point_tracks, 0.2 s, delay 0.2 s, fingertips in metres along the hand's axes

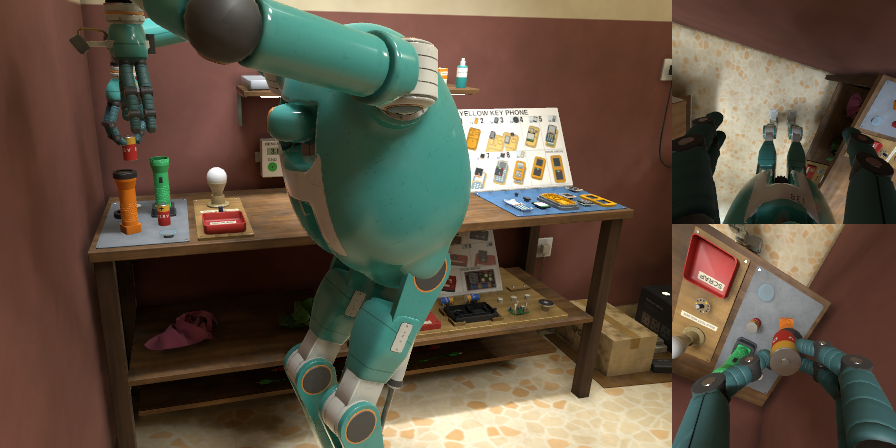R -517 -213 1373, -3 95 31, -67 21 -71, 25, tips 0 -22 144, 12 20 146, -12 20 146. L -334 -177 914, -2 95 32, -48 -29 83, 126, tips 0 75 145, 12 -74 147, -12 -74 147. Base. Camera 1221, 2 -95 -32
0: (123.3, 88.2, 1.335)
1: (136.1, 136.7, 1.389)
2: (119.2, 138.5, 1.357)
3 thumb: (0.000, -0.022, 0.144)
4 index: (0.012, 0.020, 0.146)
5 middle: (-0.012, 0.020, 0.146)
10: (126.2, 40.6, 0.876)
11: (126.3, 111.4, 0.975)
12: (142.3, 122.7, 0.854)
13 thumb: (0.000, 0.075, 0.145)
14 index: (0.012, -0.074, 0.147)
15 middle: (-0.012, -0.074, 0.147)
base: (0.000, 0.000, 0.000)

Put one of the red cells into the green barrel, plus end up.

0: (140.5, 85.9, 1.427)
1: (148.7, 131.4, 1.478)
2: (140.2, 133.0, 1.452)
3 thumb: (0.000, -0.014, 0.142)
4 index: (0.012, 0.013, 0.144)
5 middle: (-0.012, 0.013, 0.144)
